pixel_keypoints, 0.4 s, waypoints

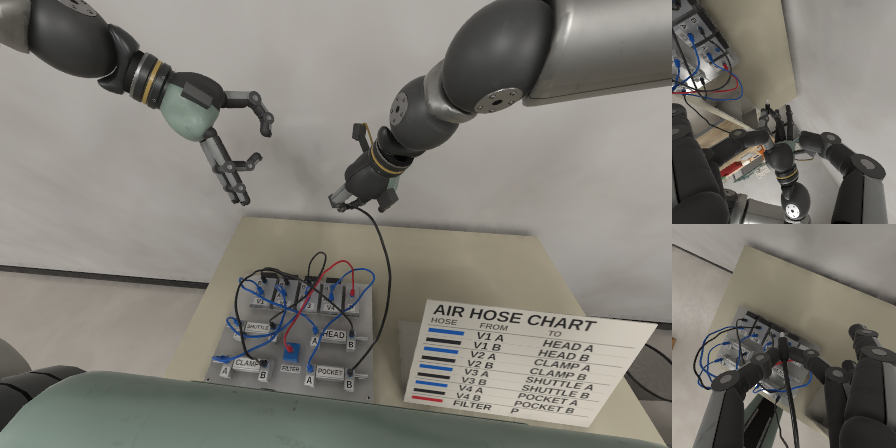R 26 -38 458, -32 37 87, 88 -22 42, 7, tips 0 -13 145, 23 79 145, 0 11 146, -23 78 145. L -124 -135 393, 70 29 65, 32 -94 8, 30, tips 0 25 129, 23 -102 129, 0 -23 130, -23 -101 130. Base. Head 6 49. Camera 1553, 0 -65 -76

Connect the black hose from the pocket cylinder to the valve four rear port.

R505413538496479527505477512t500516492i500500500m500477488r500500500 L295271401397328389387367385t500500499i500501500m500499500r500499499 E500499
